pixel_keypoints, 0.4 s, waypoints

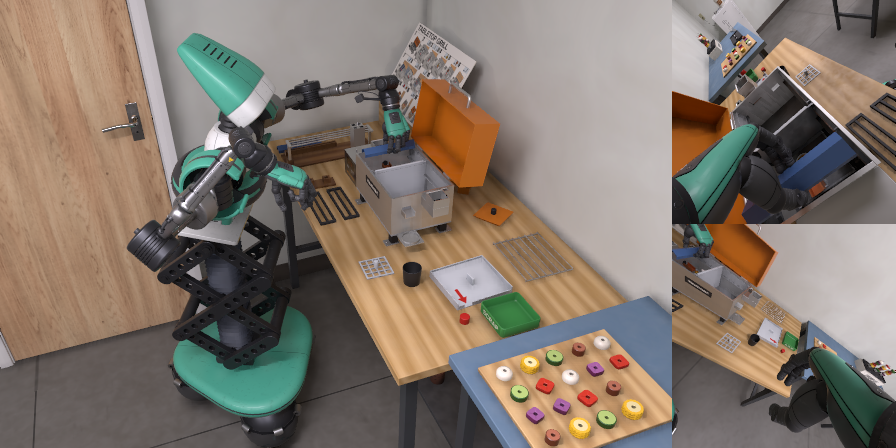R -103 -47 1563, 4 81 58, 97 -16 16, 34, tips 15 22 125, 24 71 125, 7 71 125, -10 40 66, -21 39 59. L 186 -250 2164, 2 70 71, -28 -68 68, 30, tips 21 -5 125, 24 -50 122, 6 -50 118, -10 -40 66, -22 -38 59. Base. Camera 1265, -4 -81 -58

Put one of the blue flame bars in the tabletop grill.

R453406500t500500500m500501500r500500500l500500500 L555346500552385497555394502t498469497i496512494m499511492r500499500l501500500 B500500500
